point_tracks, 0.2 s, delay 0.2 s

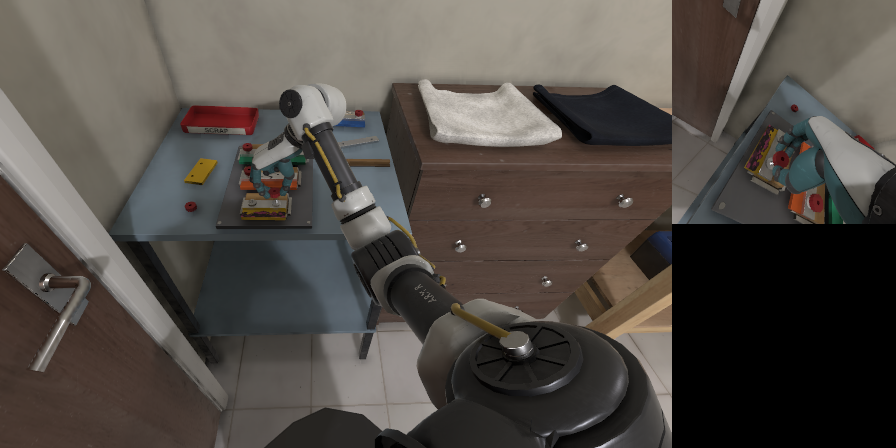R -137 -74 714, -4 68 73, -100 0 -5, 18, tips 14 31 124, 24 64 125, 6 64 125, -10 42 56, -22 42 51. Base. Head -39 44. Camera 556, 4 -68 -73
0: (268.0, 144.1, 0.626)
1: (282.6, 190.1, 0.715)
2: (265.6, 190.0, 0.713)
3: (0.014, 0.031, 0.124)
4: (0.024, 0.064, 0.125)
5: (0.006, 0.064, 0.125)
6: (-0.010, 0.042, 0.056)
7: (-0.022, 0.042, 0.051)
base: (0.000, 0.000, 0.000)
head: (-0.688, 0.771)

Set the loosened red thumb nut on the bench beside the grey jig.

0: (271.9, 139.6, 0.626)
1: (282.6, 186.5, 0.714)
2: (272.4, 185.8, 0.714)
3: (0.015, 0.048, 0.119)
4: (0.023, 0.056, 0.122)
5: (0.006, 0.057, 0.122)
6: (-0.011, 0.042, 0.057)
7: (-0.021, 0.041, 0.052)
head: (-0.686, 0.772)
